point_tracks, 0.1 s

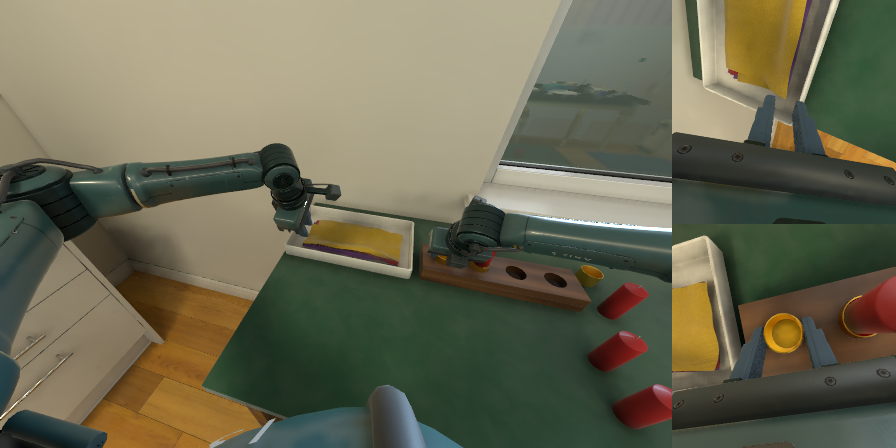R 266 76 586, 14 34 93, 96 18 -21, 41. L -74 8 587, 11 50 86, -25 85 -46, 21. Base. Camera 481, 0 -78 -62
0: (461.2, 240.7, 0.474)
1: (431.1, 251.7, 0.592)
2: (457.7, 256.8, 0.579)
10: (291.6, 197.1, 0.483)
11: (301.9, 233.5, 0.577)
12: (307.1, 218.9, 0.596)
base: (0.000, 0.000, 0.000)

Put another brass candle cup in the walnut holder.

0: (461.2, 240.7, 0.474)
1: (429.1, 251.3, 0.593)
2: (459.7, 257.2, 0.578)
10: (291.6, 197.1, 0.483)
11: (301.9, 233.5, 0.577)
12: (307.0, 218.9, 0.596)
